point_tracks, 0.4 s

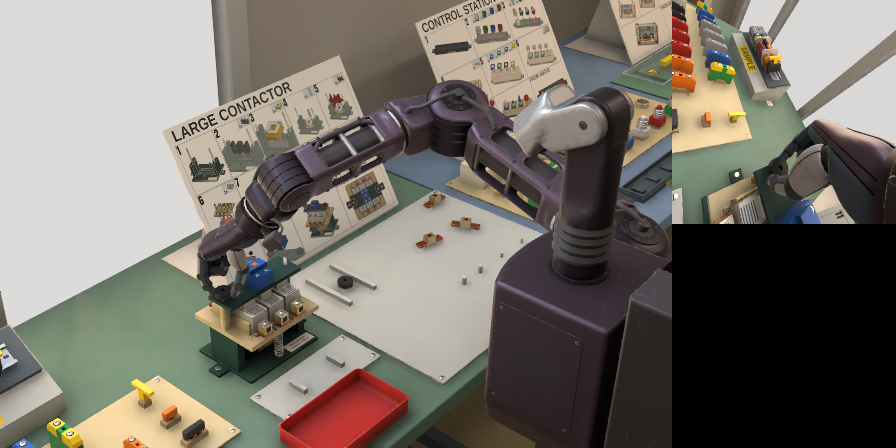R -161 94 1469, 1 85 53, -99 -5 11, 9, tips 14 24 104, 13 56 105, 5 36 58, -8 34 52, -17 33 47. Base. Camera 979, -1 -85 -52
0: (216.5, 217.6, 1.406)
1: (232.8, 289.2, 1.468)
2: (212.6, 288.0, 1.471)
3: (0.014, 0.024, 0.104)
4: (0.013, 0.056, 0.105)
5: (0.005, 0.036, 0.058)
6: (-0.008, 0.034, 0.052)
7: (-0.017, 0.033, 0.047)
base: (0.000, 0.000, 0.000)

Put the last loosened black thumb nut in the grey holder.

0: (216.3, 216.8, 1.406)
1: (228.1, 285.7, 1.474)
2: (216.6, 290.9, 1.463)
3: (0.012, 0.038, 0.100)
4: (0.015, 0.039, 0.100)
5: (0.005, 0.036, 0.055)
6: (-0.008, 0.034, 0.049)
7: (-0.017, 0.033, 0.044)
